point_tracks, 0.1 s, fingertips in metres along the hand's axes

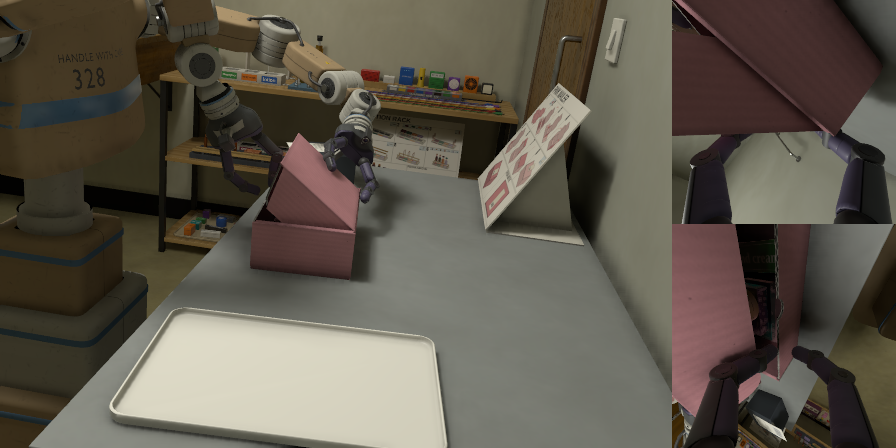R -126 -69 1196, 38 78 50, -93 32 20, 16, tips 0 -16 146, 0 17 146. L 23 -76 1218, -11 65 -76, 67 61 42, 69, tips 0 43 146, 0 -43 147. Base. Camera 1212, 10 -94 -33
0: (230.7, 124.0, 1.136)
1: (271.5, 179.5, 1.193)
2: (252.8, 186.3, 1.200)
3 thumb: (0.000, -0.016, 0.146)
4 index: (0.000, 0.017, 0.146)
10: (354.0, 141.9, 1.308)
11: (364.6, 195.7, 1.237)
12: (331.0, 163.5, 1.199)
13 thumb: (0.000, 0.043, 0.146)
14 index: (0.000, -0.043, 0.147)
base: (0.000, 0.000, 0.000)

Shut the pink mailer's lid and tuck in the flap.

0: (227.1, 128.9, 1.137)
1: (273.7, 180.1, 1.192)
2: (254.4, 189.4, 1.200)
3 thumb: (0.000, -0.018, 0.146)
10: (349.8, 145.7, 1.309)
11: (363.3, 197.7, 1.235)
12: (326.3, 170.2, 1.202)
14 index: (0.000, -0.041, 0.147)
